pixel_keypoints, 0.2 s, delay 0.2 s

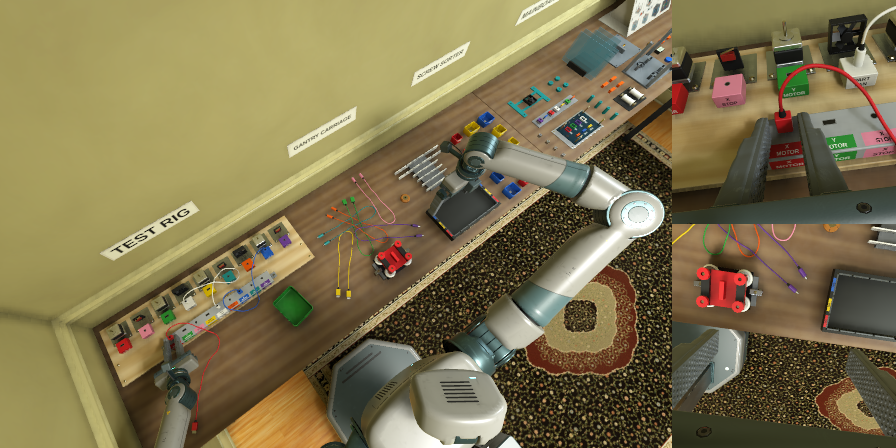R 356 -76 1070, 0 40 92, 81 -54 24, 128. L -593 426 1225, -49 -39 78, 81 -54 24, 28. Base. Camera 1353, 0 -40 -92

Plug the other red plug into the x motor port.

R624433500594481500628445500 L331719446334676453321689451 B500500500
